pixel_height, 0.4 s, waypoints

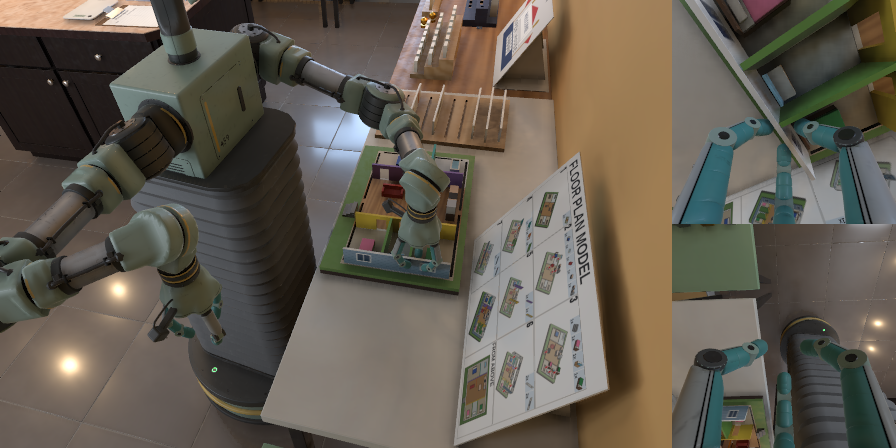R -282 718 486, 0 100 0, -68 -1 73, 44, tips 0 -30 147, 26 15 147, -26 15 147. L 120 855 733, -2 100 2, 26 -1 96, 28, tips 0 22 146, 19 -11 146, -19 -11 146. Base. Camera 928, -5 70 71, 100 8 0

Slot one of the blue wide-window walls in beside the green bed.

R206326210500500500501t500500500i500500500m500500500 L417249108500500500499t500500500i499501500m501501500 B500500500
